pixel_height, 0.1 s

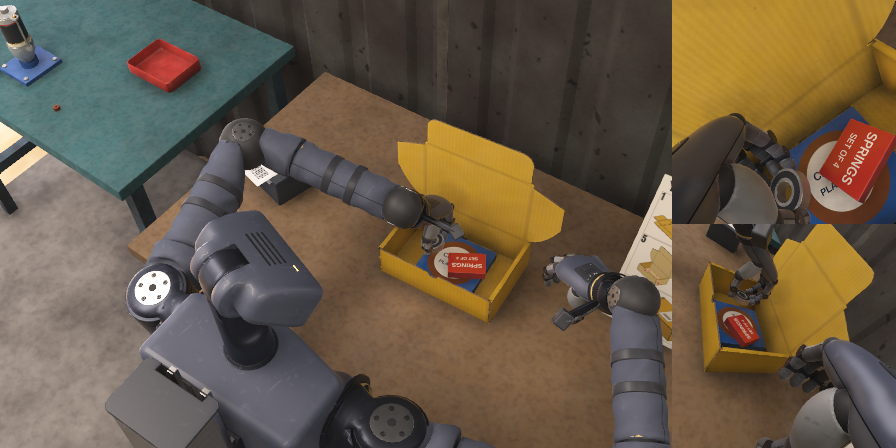R 283 1197 791, -6 98 17, -34 -18 92, 62, tips 15 8 124, 21 85 125, 4 85 125, -13 86 122, -28 88 109. L 85 1293 1014, -1 100 0, -57 0 -82, 38, tips 15 -14 125, 21 -64 126, 4 -68 125, -13 -60 121, -28 -87 109. Base. Camera 1370, -7 77 64, 100 9 0

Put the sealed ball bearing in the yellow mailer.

R561297173500500500499t500500500i500500500m500500500r500499500 L436245053500500499485t501479496i499512496m500507498r500501500l501501500 B500500500
